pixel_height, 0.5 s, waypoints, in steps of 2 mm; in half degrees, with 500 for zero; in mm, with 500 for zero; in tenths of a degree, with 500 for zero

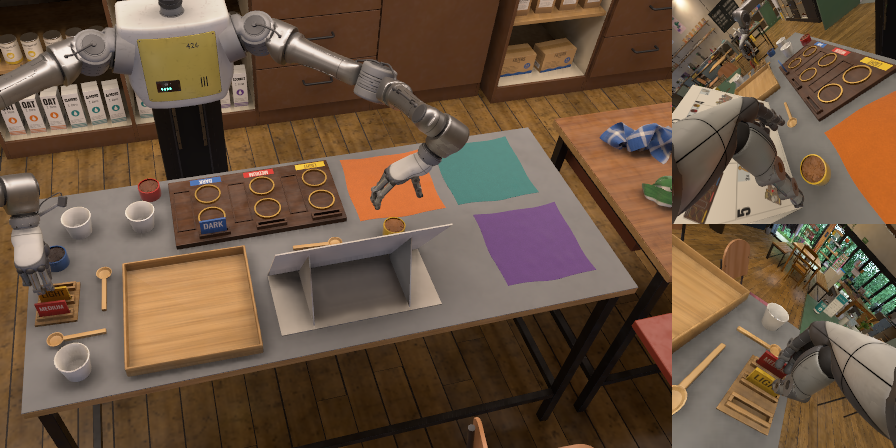R -653 1315 985, 1 100 -4, 20 -4 -98, 17, tips 16 34 134, 26 67 135, 7 67 135, -11 44 72. L 205 1257 1250, 0 100 0, 97 0 25, 104, tips 9 10 133, 25 -112 135, 6 -113 135, -11 -113 131. Base. Camera 2231, 3 74 67, 100 -3 0

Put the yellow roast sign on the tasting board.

R051289441500500500501t500500500i500500500m500500500r500500500 L396194487 B500500500
